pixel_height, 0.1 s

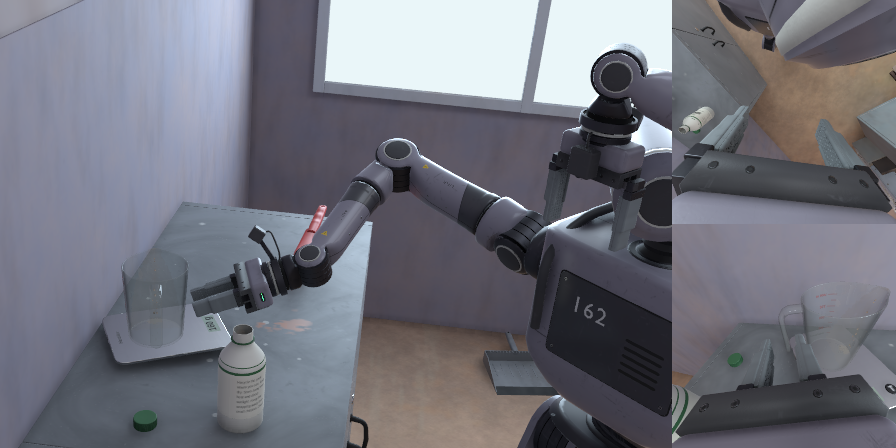R -181 755 1277, -93 31 -20, -22 -3 98, 32. L 365 441 1010, 0 100 0, 64 0 -77, 94. Camera 894, 3 42 91, 100 -8 0

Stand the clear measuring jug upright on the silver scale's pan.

R211288165500500500500 L584224453500500500500
